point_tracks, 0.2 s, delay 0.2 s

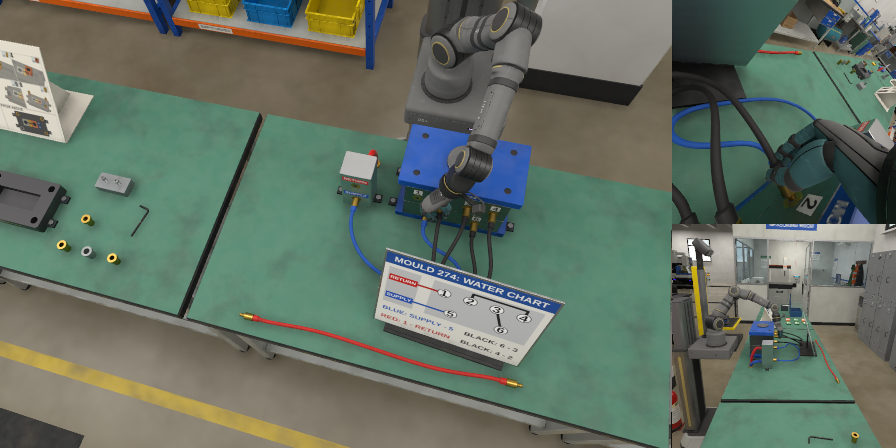R 257 -17 1237, 32 40 86, -94 22 25, 8, tips 13 26 105, 18 47 106, 5 47 105. Base. Camera 1268, -7 -40 -91
0: (429.7, 194.6, 1.134)
1: (443.0, 214.8, 1.233)
2: (431.8, 217.3, 1.241)
3: (0.013, 0.026, 0.105)
4: (0.018, 0.047, 0.106)
5: (0.005, 0.047, 0.105)
base: (0.000, 0.000, 0.000)

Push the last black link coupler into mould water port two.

0: (430.5, 190.1, 1.141)
1: (442.1, 210.8, 1.241)
2: (434.1, 212.6, 1.246)
3: (0.017, 0.062, 0.086)
4: (0.016, 0.023, 0.093)
5: (0.004, 0.035, 0.099)
